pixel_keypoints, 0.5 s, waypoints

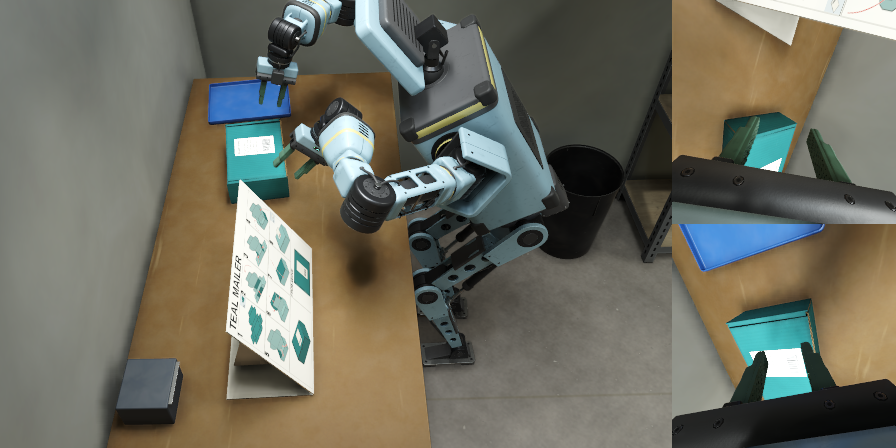R -189 -356 1910, -24 75 61, 96 10 26, 42. L -123 -144 1700, -67 56 48, -73 -39 -57, 60. Base. Camera 1323, -4 -68 -74

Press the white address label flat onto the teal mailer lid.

R452222531429270531454277535 L482372500 B500500500
